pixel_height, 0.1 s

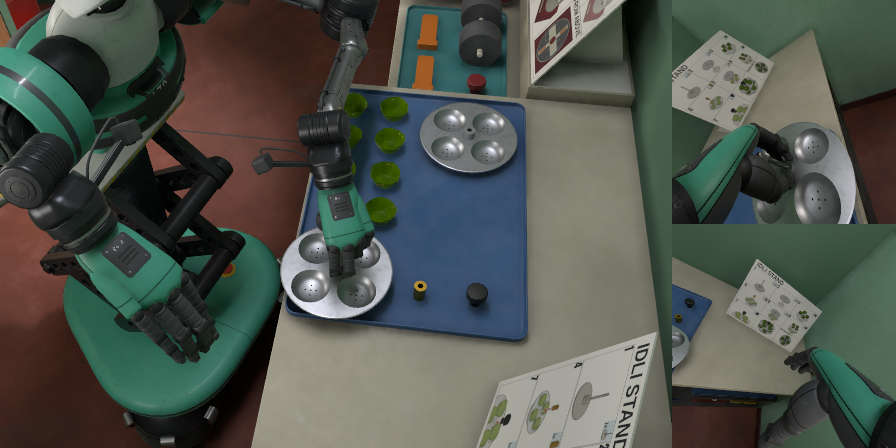R -200 754 455, 0 100 0, 85 0 -53, 96, tips 15 -12 123, 21 106 124, 4 106 125, -13 107 122, -28 104 102. L -11 1015 702, 0 100 -2, -29 2 96, 13, tips 15 -33 123, 24 -61 125, 6 -61 125, -10 -43 56, -22 -42 51. Base. Camera 1073, -1 79 61, 100 1 0

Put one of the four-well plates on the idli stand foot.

R166311319 L335263054500500500501t500501500i500499500m500499500r500501500l500500500 B500500500
